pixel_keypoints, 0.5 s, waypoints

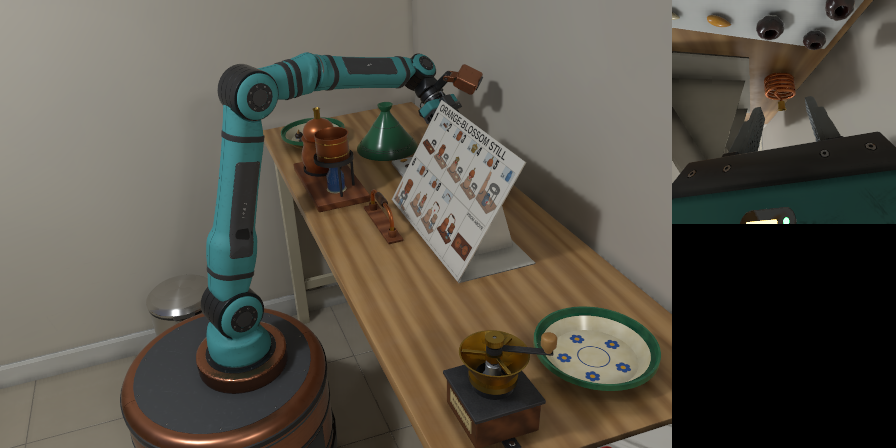R 345 -246 1849, 49 85 -18, 77 -33 55, 54. Camera 872, -9 -86 -50

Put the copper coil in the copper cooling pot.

R632344466638404462661395453
